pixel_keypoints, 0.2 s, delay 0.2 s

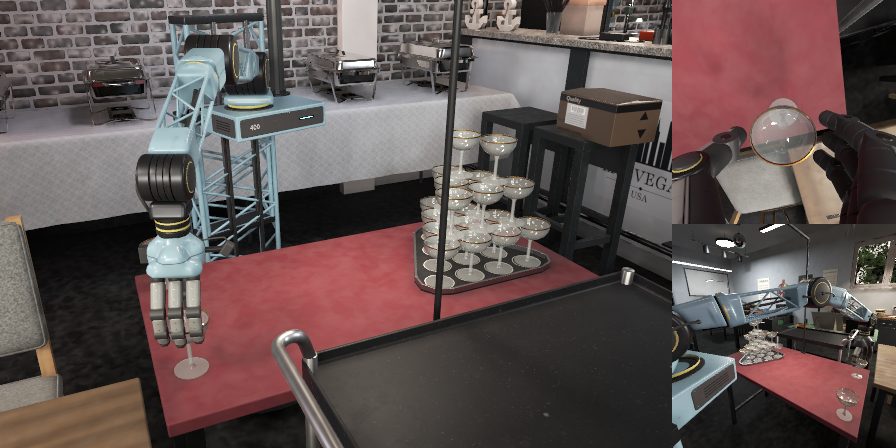R -285 176 1058, 1 92 38, 10 38 -92, 102, tips 0 -63 176, 30 54 178, 0 63 178, -30 55 178. Base. Camera 689, -1 -92 -39

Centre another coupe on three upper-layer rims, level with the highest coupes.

R342555502354614504345668499t500500500i500500500m500500500r500500500 B500500500
